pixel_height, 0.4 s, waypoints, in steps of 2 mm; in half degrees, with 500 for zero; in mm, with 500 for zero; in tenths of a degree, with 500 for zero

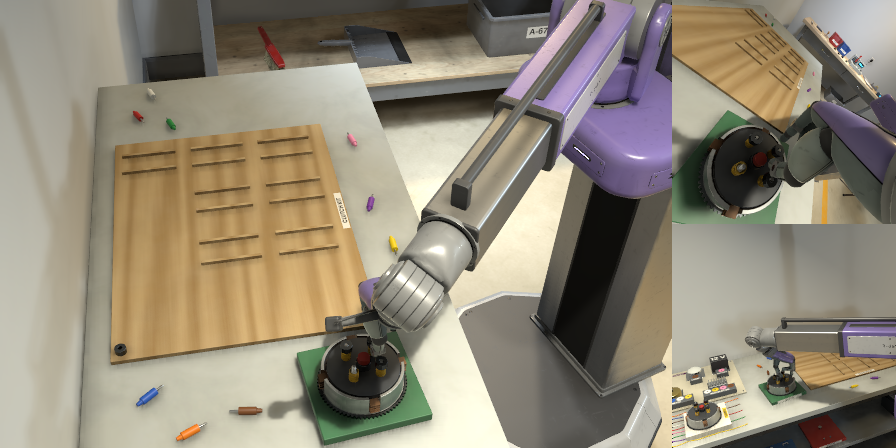R 55 896 759, 0 100 0, -14 0 99, 13, tips 15 25 122, 15 71 123, 6 35 85, -9 32 78, -18 31 69. Base. Camera 1847, 0 67 74, 100 0 0

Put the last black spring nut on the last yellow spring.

R340318492500483500502t500499499i500500500m500501502r500500500l500501502 B500500500
